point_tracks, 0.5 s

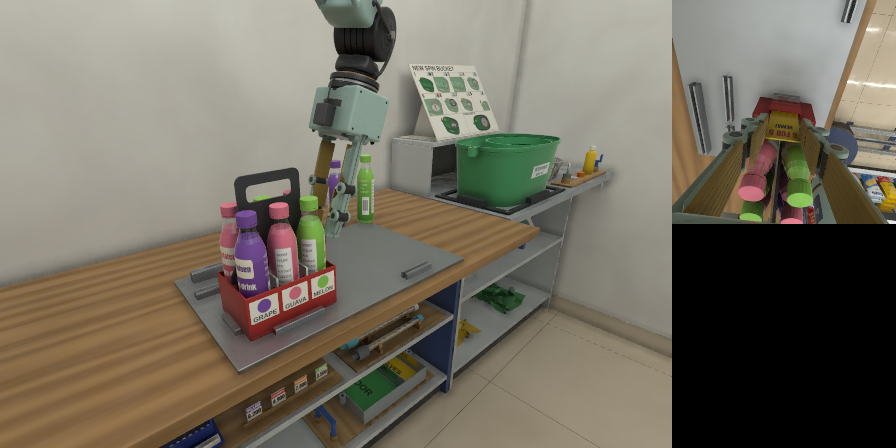R -24 -5 671, -22 96 16, 62 27 -74, 49. Camera 383, -3 -94 -35
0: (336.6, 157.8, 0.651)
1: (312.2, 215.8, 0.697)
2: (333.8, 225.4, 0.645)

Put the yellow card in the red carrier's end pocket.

0: (337.1, 168.5, 0.658)
1: (313.3, 225.5, 0.703)
2: (333.8, 235.3, 0.653)
